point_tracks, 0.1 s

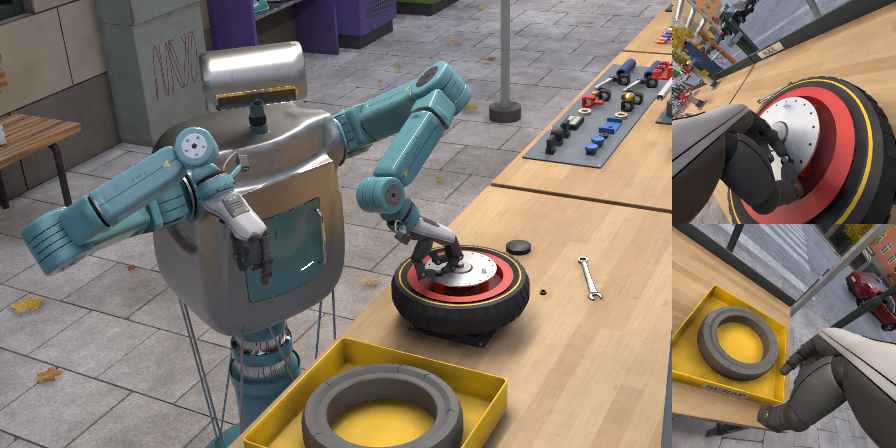R -139 78 1570, 8 90 44, 61 30 -73, 32, tips 16 15 124, 15 79 126, 6 44 74. L 199 101 1819, 9 90 44, -91 25 -33, 4, tips 18 -32 107, 19 -59 108, 6 -44 74. Base. Camera 1020, -8 -90 -44
0: (243.5, 204.9, 1.517)
1: (243.9, 264.5, 1.588)
2: (260.9, 274.9, 1.551)
3: (0.016, 0.015, 0.124)
4: (0.015, 0.079, 0.126)
5: (0.006, 0.044, 0.074)
10: (435.1, 219.6, 1.767)
11: (432.1, 276.7, 1.815)
12: (442.9, 273.4, 1.823)
13: (0.018, -0.032, 0.107)
14: (0.019, -0.059, 0.108)
15: (0.006, -0.044, 0.074)
base: (0.000, 0.000, 0.000)

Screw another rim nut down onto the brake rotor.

0: (243.8, 204.9, 1.517)
1: (244.2, 264.6, 1.588)
2: (261.1, 274.9, 1.551)
10: (436.9, 220.2, 1.766)
11: (433.1, 276.3, 1.818)
12: (443.9, 274.9, 1.820)
13: (0.018, -0.035, 0.105)
14: (0.019, -0.056, 0.107)
15: (0.006, -0.044, 0.072)
